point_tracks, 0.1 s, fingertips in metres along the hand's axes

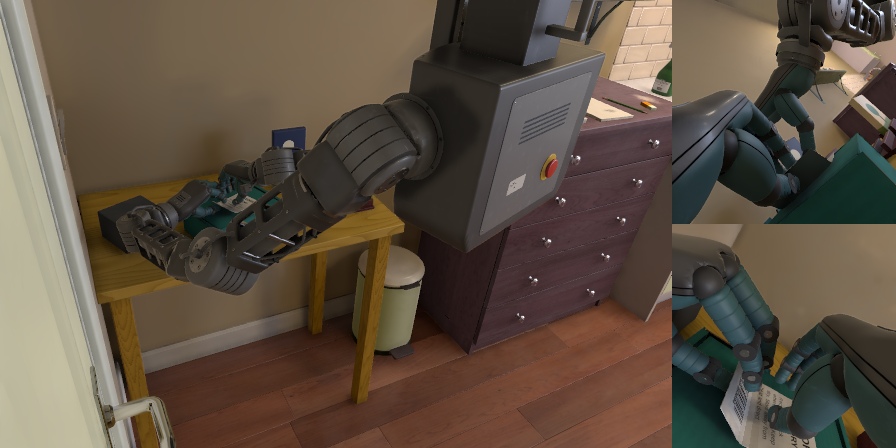R -268 -71 1322, -32 63 70, -64 -69 33, 25, tips 14 29 123, 21 69 125, 4 70 125, -13 69 122. L -289 -52 1279, 41 7 91, -49 86 15, 7, tips 15 -36 124, 20 -58 125, 4 -57 125, -13 -52 121. Base. Camera 752, 7 -84 -53
0: (239.0, 161.8, 1.237)
1: (235.1, 201.4, 1.314)
2: (225.0, 189.5, 1.329)
3 thumb: (0.014, 0.029, 0.123)
4 index: (0.021, 0.069, 0.125)
5 middle: (0.004, 0.070, 0.125)
6 ring: (-0.013, 0.069, 0.122)
10: (185.9, 196.2, 1.170)
11: (215.8, 206.7, 1.281)
12: (220.7, 197.4, 1.277)
13 thumb: (0.015, -0.036, 0.124)
14 index: (0.020, -0.058, 0.125)
15 middle: (0.004, -0.057, 0.125)
16 ring: (-0.013, -0.052, 0.121)
base: (0.000, 0.000, 0.000)

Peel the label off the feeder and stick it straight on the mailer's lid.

0: (239.7, 164.4, 1.243)
1: (237.0, 204.9, 1.319)
2: (224.8, 190.4, 1.337)
3 thumb: (0.016, 0.019, 0.125)
5 middle: (0.004, 0.069, 0.125)
10: (185.9, 196.3, 1.169)
11: (214.8, 208.8, 1.282)
12: (221.8, 195.4, 1.276)
13 thumb: (0.015, -0.028, 0.124)
14 index: (0.021, -0.062, 0.125)
15 middle: (0.004, -0.061, 0.125)
16 ring: (-0.013, -0.061, 0.122)
